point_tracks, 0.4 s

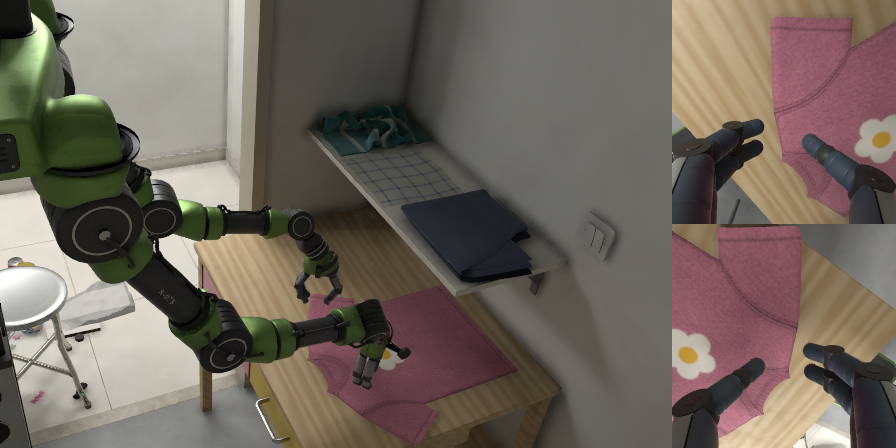R 78 349 1664, -10 81 58, -44 48 -76, 37, tips 0 -27 145, 12 27 146, -12 27 146. L -49 191 1863, -10 80 59, 98 17 -7, 37, tips 0 26 145, 12 -28 146, -12 -28 146. Base. Camera 2104, 10 -81 -58
0: (375.1, 335.9, 1.595)
1: (373.4, 365.4, 1.686)
2: (363.3, 381.2, 1.642)
3: (0.000, -0.027, 0.145)
4: (0.012, 0.027, 0.146)
5: (-0.012, 0.027, 0.146)
10: (320.2, 261.0, 1.792)
11: (327.0, 298.5, 1.861)
12: (305.4, 294.6, 1.865)
13: (0.000, 0.026, 0.145)
14: (0.012, -0.028, 0.146)
15: (-0.012, -0.028, 0.146)
base: (0.000, 0.000, 0.000)

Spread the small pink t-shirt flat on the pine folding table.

0: (380.6, 334.6, 1.598)
1: (379.5, 364.8, 1.687)
2: (367.4, 379.1, 1.647)
3: (0.000, -0.028, 0.145)
4: (0.012, 0.027, 0.147)
5: (-0.012, 0.027, 0.147)
10: (325.8, 261.5, 1.789)
11: (332.1, 298.7, 1.859)
12: (310.7, 296.3, 1.858)
13: (0.000, 0.027, 0.146)
14: (0.012, -0.026, 0.147)
15: (-0.012, -0.026, 0.147)
base: (0.000, 0.000, 0.001)
